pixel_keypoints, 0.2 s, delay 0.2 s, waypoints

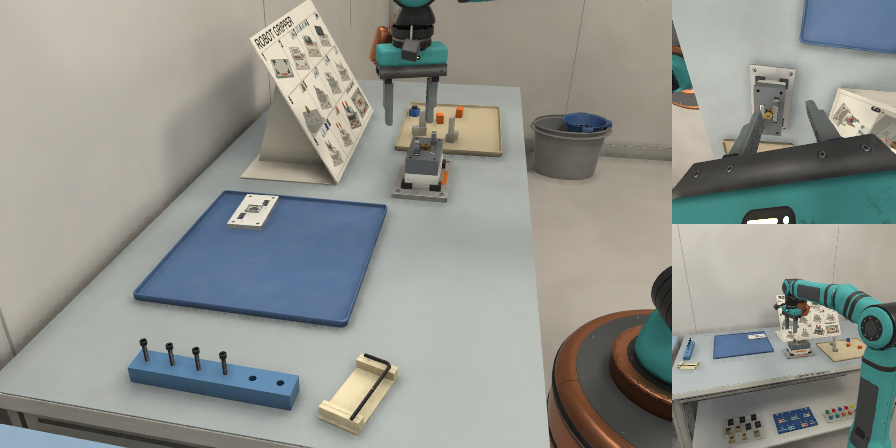R 126 -186 1063, 2 87 48, -99 7 -7, 59. Camera 495, -2 -87 -48

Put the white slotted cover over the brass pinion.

R540241469553336503524363438
